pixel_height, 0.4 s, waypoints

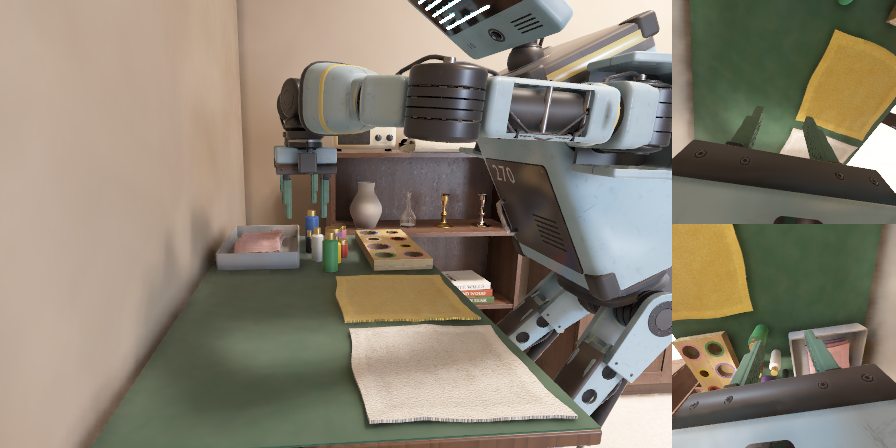R -85 145 971, 0 100 0, -99 0 -16, 56. L -57 145 800, 0 100 0, 99 0 17, 55. Base. Camera 338, 0 21 98, 100 0 0

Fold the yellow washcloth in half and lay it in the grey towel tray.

R298198192500500500500 L305211193500500500500 B483533508
